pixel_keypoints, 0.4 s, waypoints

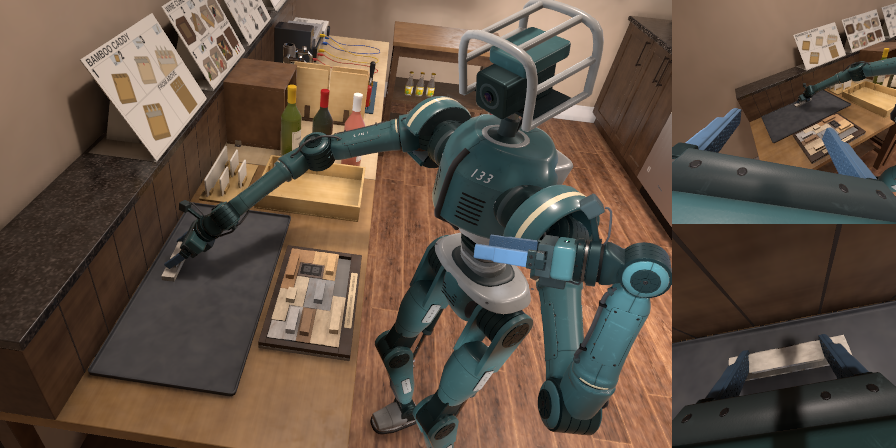R -446 78 1382, -76 47 45, 8 -61 79, 90. L 243 35 777, -88 -13 45, 46 -9 88, 110. Base. Camera 982, 8 -79 -61

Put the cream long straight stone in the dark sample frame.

R368507496335554501346521492
